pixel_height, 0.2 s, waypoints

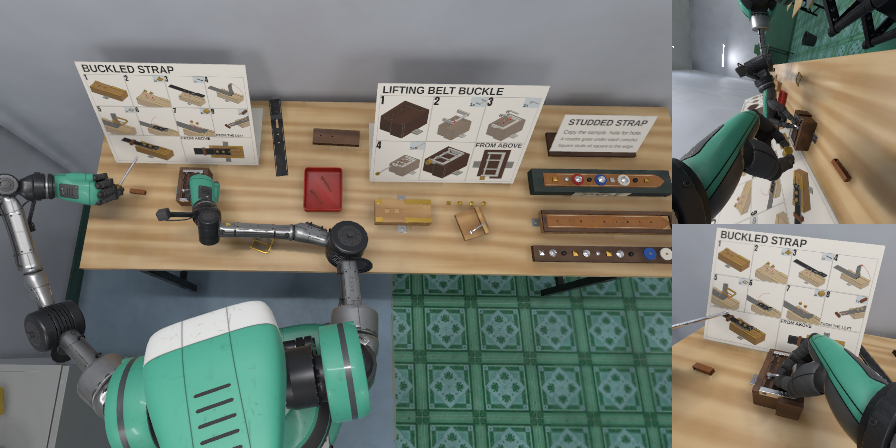R -394 1087 417, -52 82 23, 12 -20 97, 0, tips 15 40 125, 16 55 126, 6 44 66, -10 41 59, -22 41 54. L -560 1017 394, 35 78 51, -91 17 36, 3, tips 15 -35 124, 16 -60 124, 6 -45 62, -10 -43 56, -22 -42 51. Base. Camera 1149, 1 96 28, 100 -1 0

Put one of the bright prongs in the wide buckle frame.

R190189060t501508498i501493498m500500500r500500501l501499501 L115187132500500500497t502485495i502513495m500500501r500500500l500500500 B500500500
